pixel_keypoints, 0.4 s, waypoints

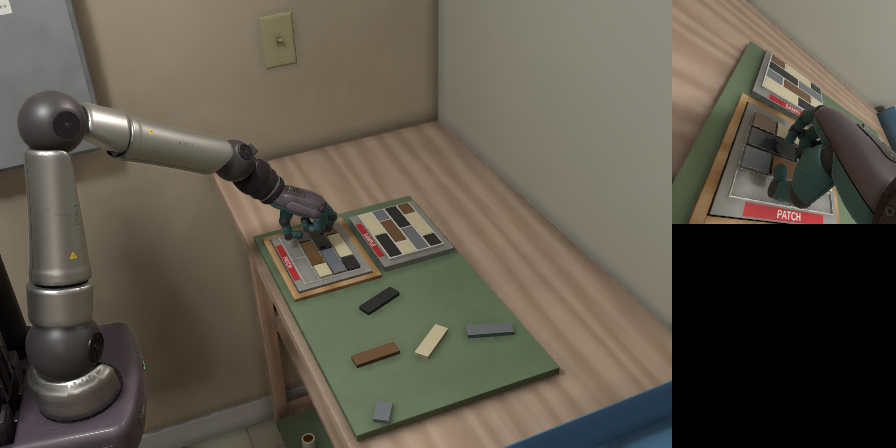R -49 27 1615, 14 83 54, 98 -19 4, 16, tips 17 25 107, 18 68 108, 6 44 69, -10 41 61, -22 40 55. Base. Camera 969, -7 -83 -56

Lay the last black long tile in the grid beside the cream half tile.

R510480439505558446525564435t500500500i500500500m500500504r500499504l501499504 B500500500
